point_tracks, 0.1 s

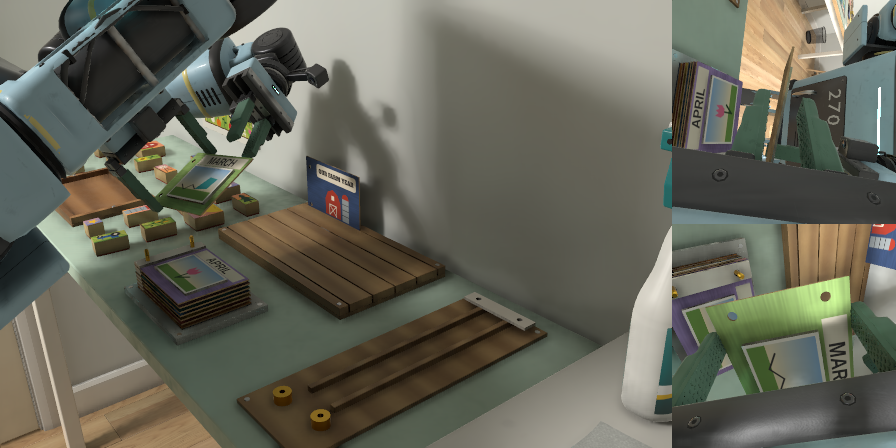R -217 -69 1013, 51 68 52, 59 -72 36, 103. L -128 -113 998, -19 71 -67, -54 -65 -54, 24. Base. Camera 1278, -5 -92 -39
0: (123.0, 108.3, 0.951)
1: (149.7, 205.2, 0.991)
2: (208.6, 144.2, 1.036)
10: (264.2, 89.5, 1.079)
11: (232.5, 129.3, 0.986)
12: (251.8, 152.0, 1.010)
base: (0.000, 0.000, 0.000)

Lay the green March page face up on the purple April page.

0: (128.5, 112.0, 0.954)
1: (146.9, 209.3, 0.992)
2: (208.4, 156.6, 1.038)
10: (264.8, 75.0, 1.098)
11: (238.9, 121.8, 1.013)
12: (258.9, 141.3, 1.040)
